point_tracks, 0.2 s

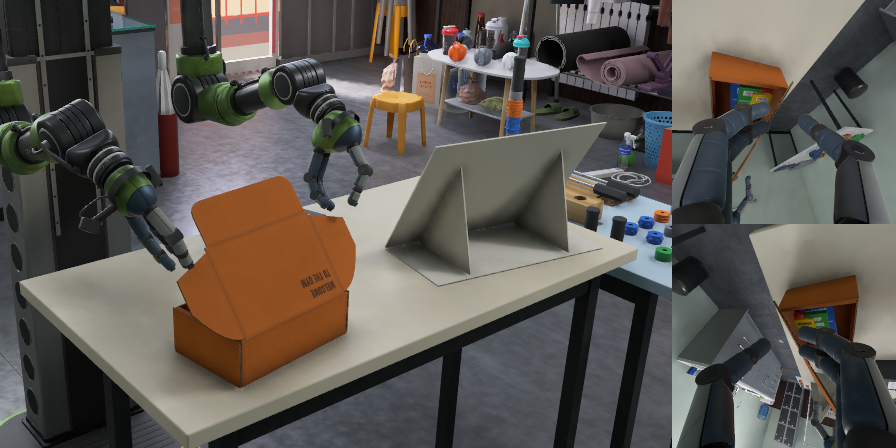R -226 48 1297, 52 79 32, -49 -4 87, 30, tips 0 -23 146, 12 23 146, -12 24 147. L 6 -43 1538, 4 98 -19, 89 -12 -44, 31, tips 0 25 146, 12 -23 146, -12 -23 146. Base. Camera 1555, 3 -92 -38
0: (128.3, 189.4, 1.258)
1: (183.6, 257.8, 1.276)
2: (172.0, 255.4, 1.319)
3: (0.000, -0.023, 0.146)
4: (0.012, 0.023, 0.146)
5: (-0.012, 0.024, 0.147)
10: (335.6, 130.1, 1.560)
11: (351.9, 195.9, 1.527)
12: (325.2, 199.8, 1.549)
13: (0.000, 0.025, 0.146)
14: (0.012, -0.023, 0.146)
15: (-0.012, -0.023, 0.146)
base: (0.000, 0.000, 0.000)

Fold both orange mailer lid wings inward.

0: (124.7, 192.8, 1.273)
1: (181.5, 258.2, 1.285)
2: (173.3, 258.6, 1.320)
3: (0.000, -0.017, 0.146)
4: (0.012, 0.019, 0.146)
5: (-0.012, 0.019, 0.147)
10: (321.7, 148.5, 1.590)
11: (345.3, 205.7, 1.537)
12: (324.9, 214.5, 1.555)
13: (0.000, 0.020, 0.146)
14: (0.012, -0.018, 0.147)
15: (-0.012, -0.018, 0.146)
